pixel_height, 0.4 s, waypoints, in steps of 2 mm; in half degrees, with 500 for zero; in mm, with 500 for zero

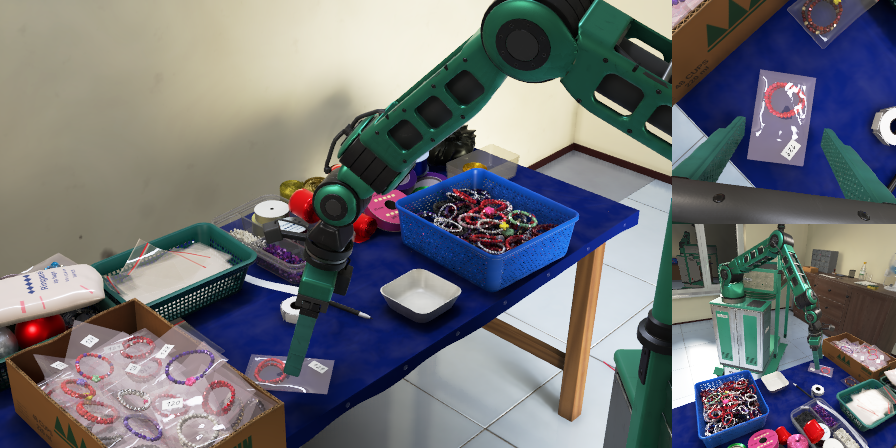R -70 900 1203, -26 97 3, 13 0 99, 96. Camera 1509, -1 49 87, 100 1 0

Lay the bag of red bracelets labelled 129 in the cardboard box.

R285350300501501507500
